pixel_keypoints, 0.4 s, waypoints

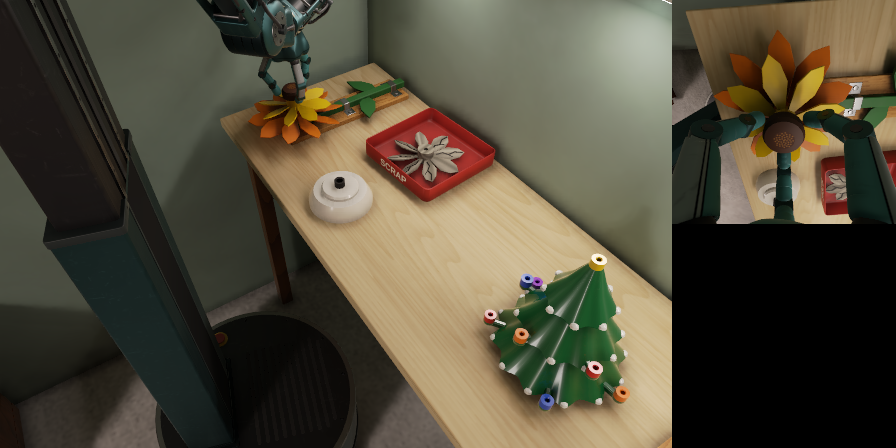R -101 -309 1233, 6 67 74, 100 1 -8, 52, tips 0 -34 152, 30 17 152, -30 17 152. Base. Camera 805, -6 -68 -73

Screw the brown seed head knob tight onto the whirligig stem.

R449225499443305487467290509t500505501i496498500m504498500 B500500500
